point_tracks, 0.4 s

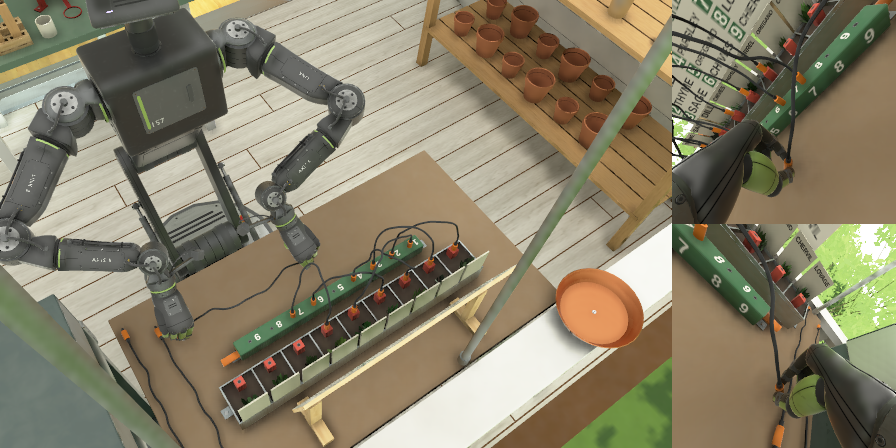R -380 267 1431, -18 62 77, 56 71 -44, 2, tips 15 35 125, 16 59 127, 7 45 63, -10 43 56, -22 42 51. L -86 99 1545, 14 43 89, -56 -70 43, 2, tips 15 -36 123, 16 -60 125, 7 -45 62, -10 -43 56, -22 -41 51. Base. Camera 2206, 3 -53 -85
0: (179.5, 306.7, 1.339)
1: (178.8, 327.8, 1.435)
2: (182.7, 334.8, 1.426)
3: (0.015, 0.035, 0.125)
4: (0.016, 0.059, 0.127)
5: (0.007, 0.045, 0.063)
6: (-0.010, 0.043, 0.056)
7: (-0.022, 0.042, 0.051)
10: (293.5, 241.7, 1.439)
11: (300.5, 257.0, 1.550)
12: (305.0, 263.1, 1.541)
13: (0.015, -0.036, 0.123)
14: (0.016, -0.060, 0.125)
15: (0.007, -0.045, 0.062)
16: (-0.010, -0.043, 0.056)
17: (-0.022, -0.041, 0.051)
base: (0.000, 0.000, 0.000)

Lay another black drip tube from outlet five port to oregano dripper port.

0: (179.1, 305.8, 1.338)
1: (180.0, 326.3, 1.437)
2: (183.6, 332.9, 1.428)
3: (0.016, 0.045, 0.121)
4: (0.017, 0.048, 0.123)
6: (-0.010, 0.042, 0.056)
7: (-0.021, 0.041, 0.051)
10: (294.6, 240.2, 1.439)
11: (300.5, 256.5, 1.550)
12: (304.6, 262.0, 1.541)
13: (0.015, -0.041, 0.121)
14: (0.017, -0.055, 0.123)
16: (-0.011, -0.042, 0.056)
17: (-0.021, -0.041, 0.051)
